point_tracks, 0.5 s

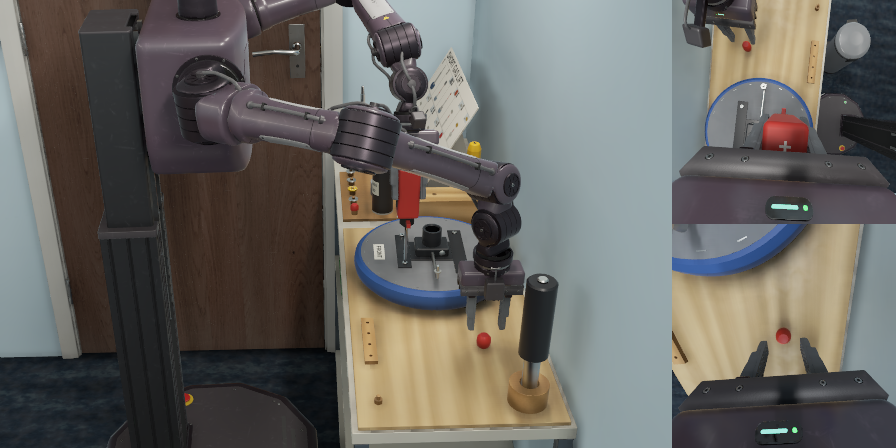R 275 179 1641, 0 87 49, 100 -2 3, 46. L 140 -60 1731, 2 99 16, -100 2 -4, 42. Base. Camera 1035, 0 -87 -50
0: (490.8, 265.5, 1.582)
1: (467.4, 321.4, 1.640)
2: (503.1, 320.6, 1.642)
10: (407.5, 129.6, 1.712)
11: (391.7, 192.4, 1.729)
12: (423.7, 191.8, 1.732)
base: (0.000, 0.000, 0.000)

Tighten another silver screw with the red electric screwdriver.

0: (491.4, 265.9, 1.582)
1: (467.9, 321.7, 1.640)
2: (503.7, 321.0, 1.642)
10: (408.2, 124.6, 1.708)
11: (394.9, 187.5, 1.726)
12: (421.7, 187.0, 1.728)
